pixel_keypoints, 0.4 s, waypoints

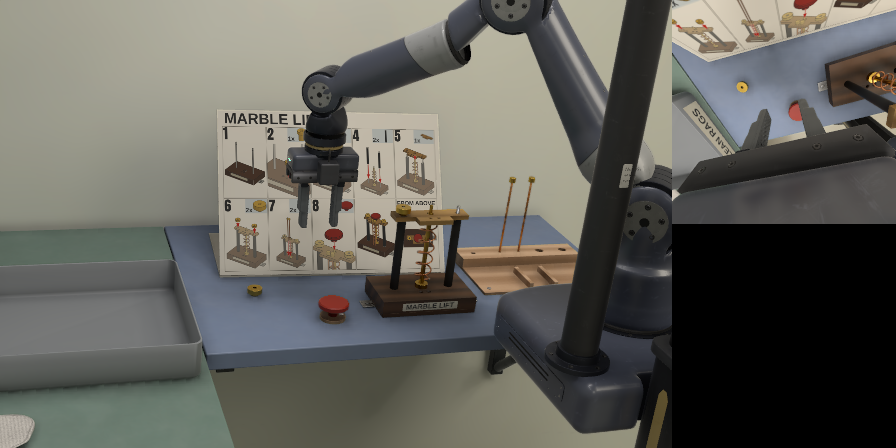R -30 -9 1724, -8 92 38, 96 -3 28, 42. Base. Camera 805, 9 -92 -38

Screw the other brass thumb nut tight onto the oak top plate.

R453422507435528500462516514 B500500500
